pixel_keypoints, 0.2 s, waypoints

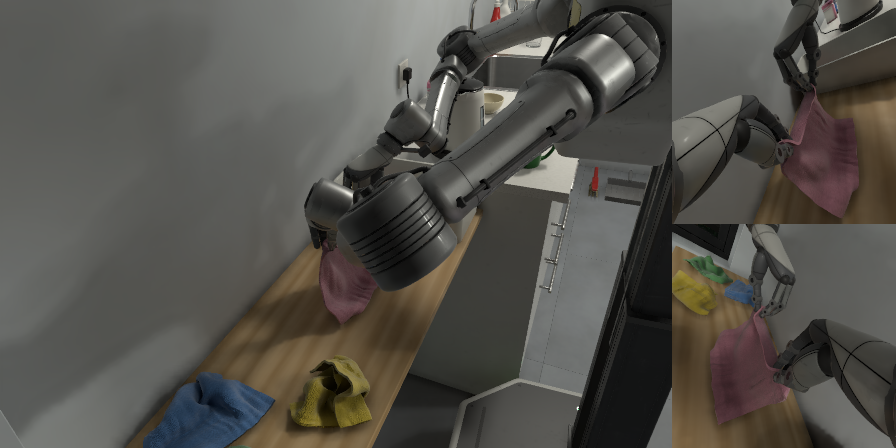R 59 -39 1231, -9 88 47, -90 13 -42, 1, tips 17 43 135, 25 59 136, 7 62 138, -11 52 131. L -13 43 1114, 3 74 67, 22 65 -73, 0, tips 18 -47 133, 23 -64 136, 6 -63 136, -11 -56 131. Camera 818, -6 -84 -54

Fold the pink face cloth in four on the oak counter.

R524409510521479508516479510t502517494i498489496m499489495r500500500 L485470510488536511487530507t503473486i498522491m500511495r500500500
